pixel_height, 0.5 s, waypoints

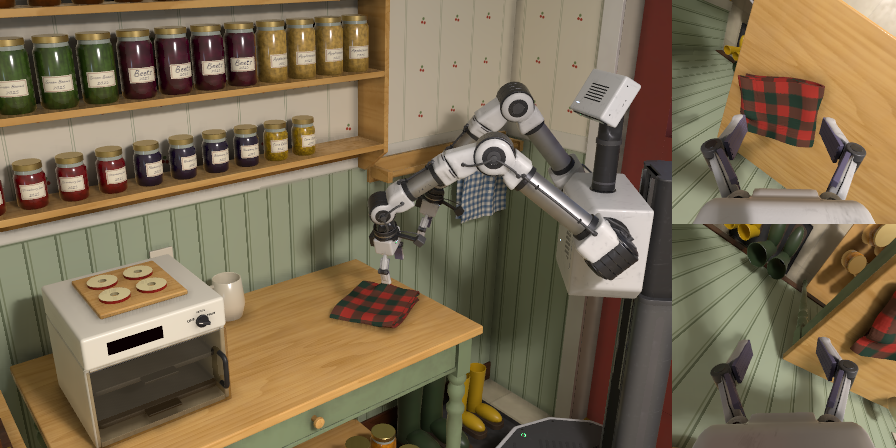R 273 823 2071, -17 96 24, -35 16 -92, 81. L 147 796 1720, 17 94 29, -41 34 -85, 90. Camera 971, -1 36 93, 100 1 0

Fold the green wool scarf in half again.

R422231148500500500500 L393282195498500501500
